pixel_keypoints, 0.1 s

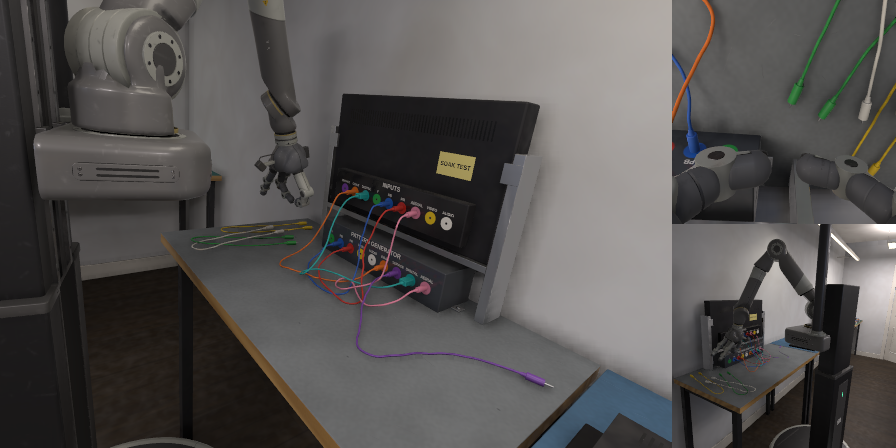R -118 -60 1051, 8 88 46, -64 -31 70, 17, tips 0 -21 158, 30 124 157, 0 19 160, -30 125 157. Base. Camera 391, 11 -95 -28

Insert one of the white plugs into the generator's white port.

R446419536455478536447471540t500500501i500500500m500500500r500500500
